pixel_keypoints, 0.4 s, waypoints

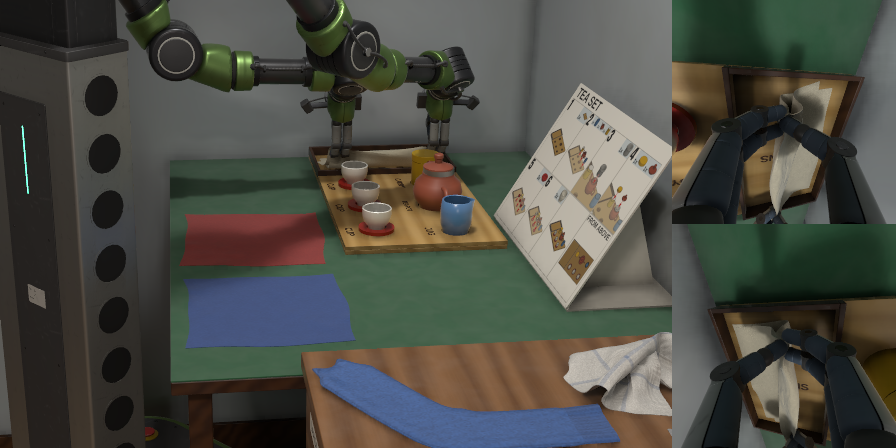R 209 -165 2402, -5 81 58, 13 58 -81, 0, tips 0 -5 141, 12 6 144, -12 6 144. L 4 -157 2372, -5 81 58, -13 -58 80, 0, tips 0 4 141, 12 -6 144, -12 -6 144. Base. Camera 763, 2 -93 -36

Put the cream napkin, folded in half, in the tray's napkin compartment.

R601321502595395498597401497t500518490i500485493m500485493 L504325502500399498503406497t500482489i500514493m500516492 B500500500
